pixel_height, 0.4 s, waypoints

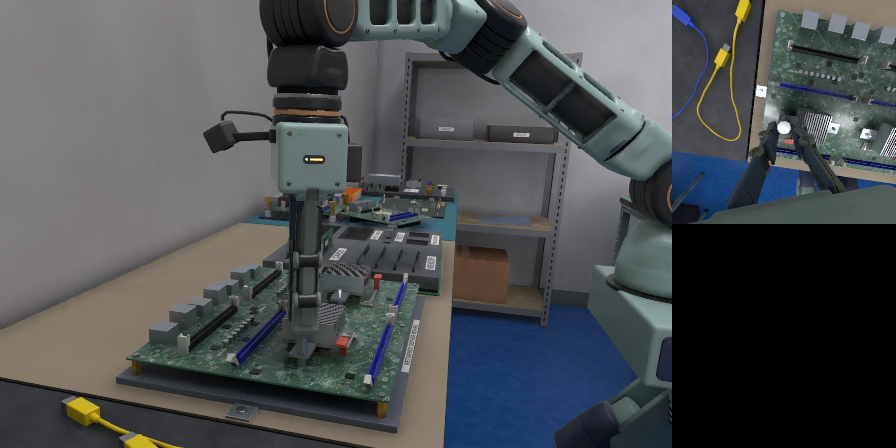R -27 187 473, 0 100 0, -20 0 98, 22. Base. Camera 252, 1 21 98, 100 -3 0

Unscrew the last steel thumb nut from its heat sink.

R302306065500610500509 B500500500
